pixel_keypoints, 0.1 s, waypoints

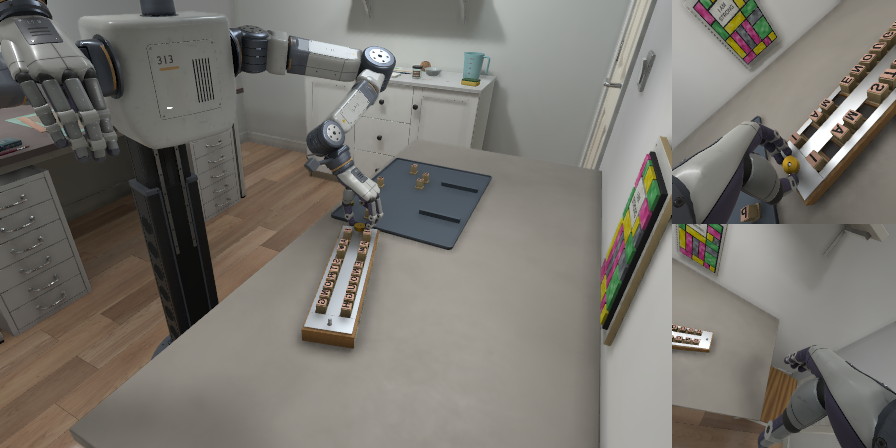R -312 -110 528, -1 86 50, 73 35 -59, 96, tips 15 -12 123, 21 106 124, 4 106 125, -13 107 122, -28 104 102. L 60 -3 1042, -1 86 50, -89 -23 38, 25, tips 17 -27 124, 24 -69 126, 6 -64 124, -10 -43 56, -22 -41 51. Base. Camera 1434, 1 -86 -50

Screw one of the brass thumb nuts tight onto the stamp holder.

R222213501 L525430500514493501533500499t498502500i500500499m500495501r500501505l500501504 B500500500
